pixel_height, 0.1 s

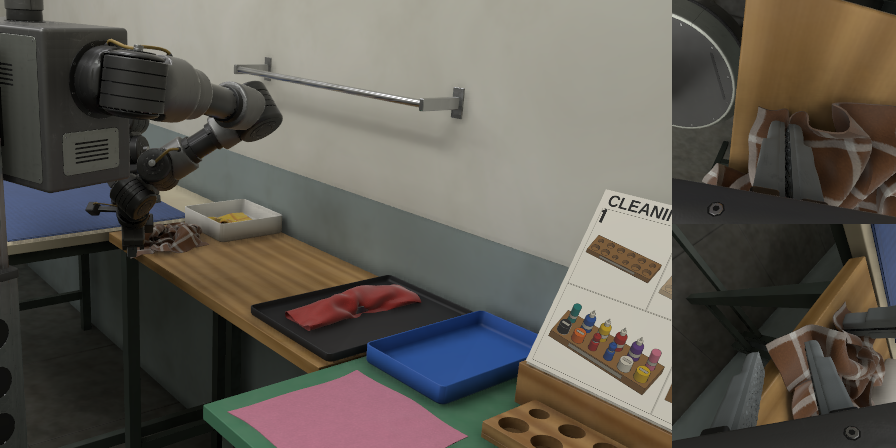R -445 566 1736, -20 72 66, -20 -69 69, 35. L -460 583 1873, 13 98 -16, 78 -1 62, 2. Base. Camera 598, 1 27 96, 100 -5 0

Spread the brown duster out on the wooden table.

R131247021501500500500 L139234012500500500498 B500500500
